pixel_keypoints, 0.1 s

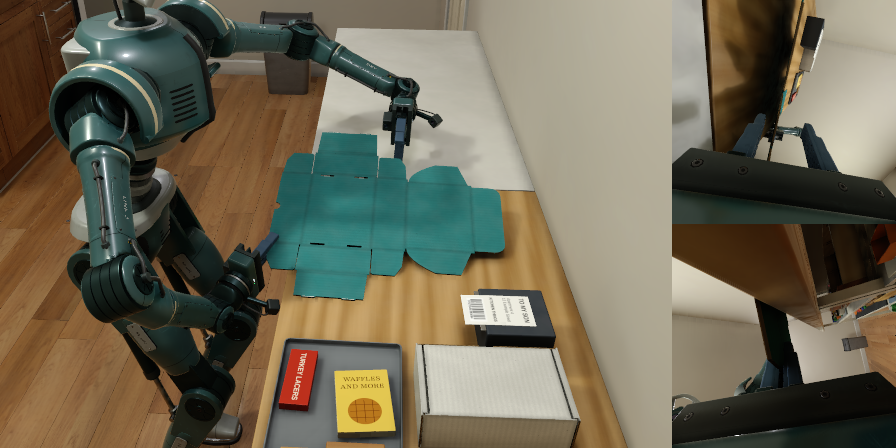R -131 34 1411, 48 -65 59, 2 67 74, 2. L 145 -173 1584, -13 75 -65, -2 -66 -75, 50. Base. Camera 1673, 0 -84 -54

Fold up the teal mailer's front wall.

R404584500435519502436527498 L568355492561395498560414484 B500500500
